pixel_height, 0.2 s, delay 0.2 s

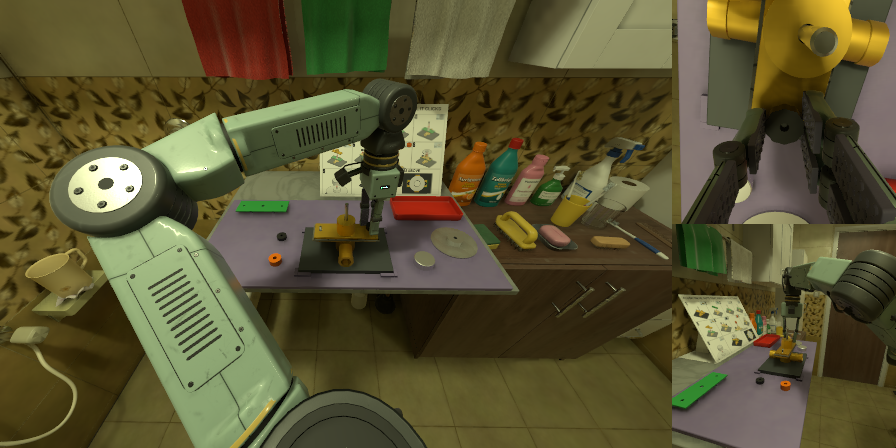R 83 333 397, 0 100 0, -17 0 99, 25. Base. Camera 439, 0 65 76, 100 0 0

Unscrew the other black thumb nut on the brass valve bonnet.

R371222106500537500515 B500500500
